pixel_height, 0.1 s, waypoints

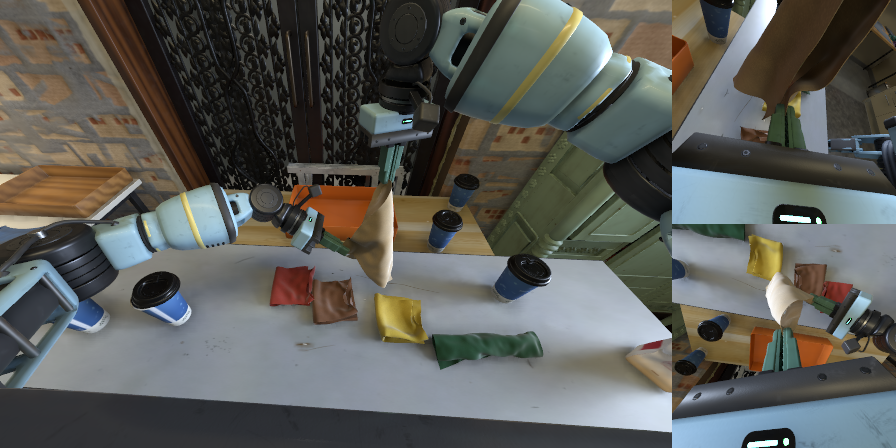R 94 232 359, -1 100 0, -93 -1 -36, 2. L 18 424 339, 83 53 -18, -5 -26 -97, 2. Base. Head 3 45. Camera 631, 0 71 71, 100 0 0

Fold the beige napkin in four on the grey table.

R386181387500536500503 L334243226506503517499 B500500500 E502500
